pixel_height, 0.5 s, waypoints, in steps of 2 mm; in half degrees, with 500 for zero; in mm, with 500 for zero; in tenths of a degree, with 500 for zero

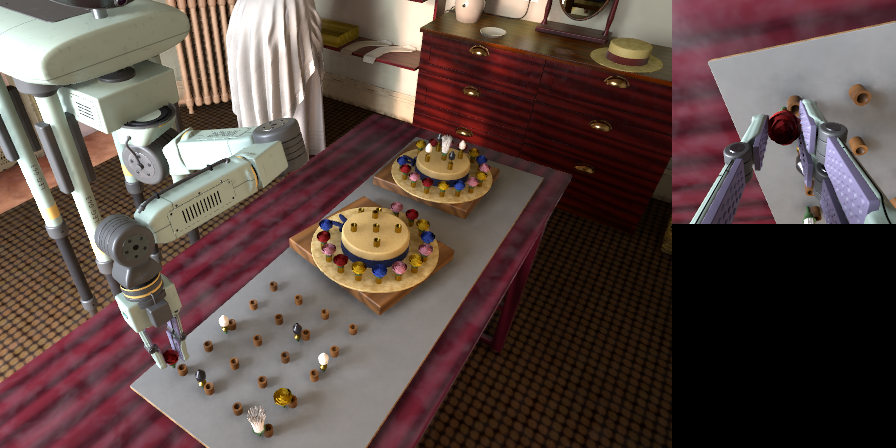R -294 753 557, 11 99 -12, 72 0 69, 25. Base. Camera 1639, 1 63 78, 100 -1 0

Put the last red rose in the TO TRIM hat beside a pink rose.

R206308465500494500496 B500500500
